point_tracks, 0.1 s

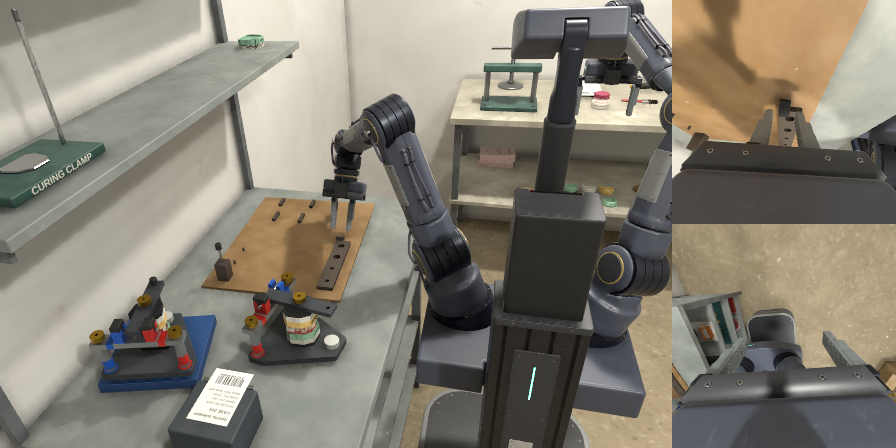R 667 -285 1292, 7 85 53, 96 8 -26, 110. L 14 4 1408, -10 99 6, 96 12 -25, 32. Base. Camera 799, -7 -85 -53
0: (611.4, 60.4, 1.229)
1: (573.3, 108.4, 1.310)
2: (630.3, 109.6, 1.275)
10: (344.6, 180.4, 1.400)
11: (349.2, 225.4, 1.401)
12: (330.9, 223.2, 1.414)
base: (0.000, 0.000, 0.000)

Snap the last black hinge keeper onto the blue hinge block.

10: (344.6, 182.0, 1.402)
11: (349.3, 226.9, 1.404)
12: (330.9, 224.7, 1.417)
